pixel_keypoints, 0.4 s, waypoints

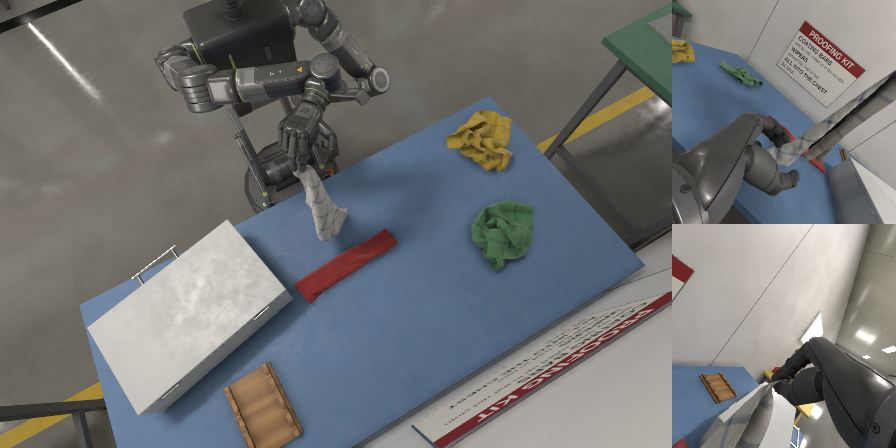R -84 -129 855, -21 88 42, -32 34 -88, 0, tips 13 37 125, 25 44 124, 6 49 126, -10 43 56, -22 41 51. L -59 -205 1174, -27 96 -7, -95 -26 17, 44, tips 15 -17 124, 24 -76 125, 6 -76 125, -10 -41 66, -21 -40 59. Base. Camera 2019, -6 -38 -92

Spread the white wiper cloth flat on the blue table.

R476347487460421493455422493t505531486i494490495m499486491r500499500l500500500 L477351493458402489480408490t500500500i500500500r500500499l500500500 B500500500
